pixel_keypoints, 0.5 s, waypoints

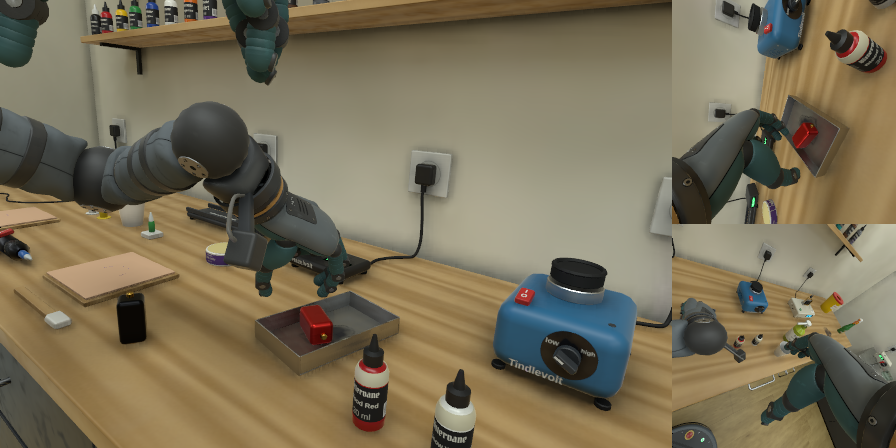R -97 -87 209, -5 96 26, 99 1 14, 96, tips 15 -12 123, 21 106 124, 4 106 125, -13 107 122, -28 104 102. L -50 74 512, -24 70 68, -93 2 -36, 54, tips 15 -13 125, 23 -82 126, 6 -82 125, -9 -40 66, -21 -39 60. Camera 286, 5 -96 -27

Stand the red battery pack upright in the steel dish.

R284050499178226499423249499 L511530478455597523508588516t500499499i500502500m500502500r500500500l500500500
